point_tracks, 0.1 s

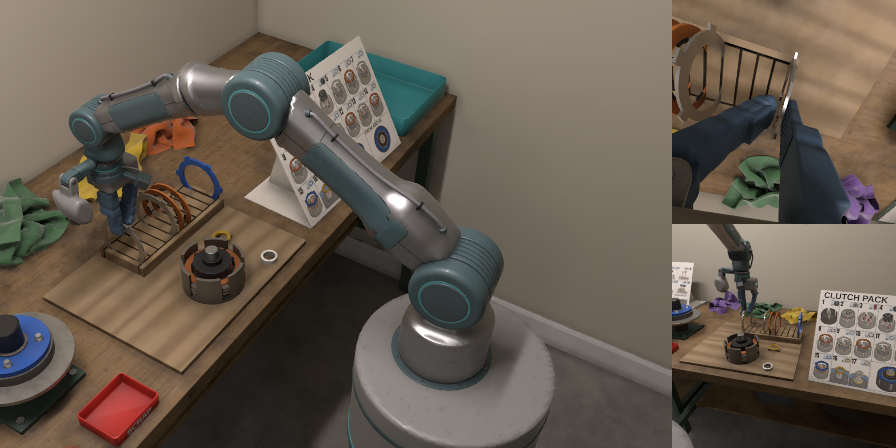R -435 5 1486, -4 76 65, -50 54 -67, 11. Base. Camera 1108, 5 -76 -65
0: (108.1, 177.3, 1.408)
1: (122.7, 221.1, 1.496)
2: (111.8, 229.6, 1.476)
base: (0.000, 0.000, 0.000)

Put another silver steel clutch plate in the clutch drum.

0: (109.3, 178.7, 1.412)
1: (123.7, 222.3, 1.500)
2: (112.9, 230.8, 1.479)
